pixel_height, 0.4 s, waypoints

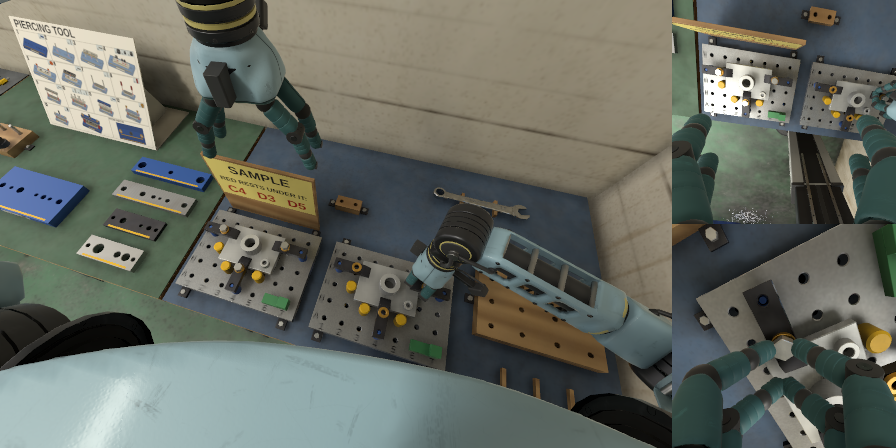R 186 576 181, 0 100 0, -65 0 -76, 10, tips 18 -14 130, 19 13 131, -19 4 131, -19 -6 130. L -95 256 261, 0 100 0, 99 0 -15, 112, tips 19 66 131, 19 -66 131, -19 -66 131, -19 66 131. Base. Camera 653, 0 87 49, 100 0 0

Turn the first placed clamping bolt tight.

R423278077500538500490t501520490i500468480m500469478r500530479 L261143396 B500500500
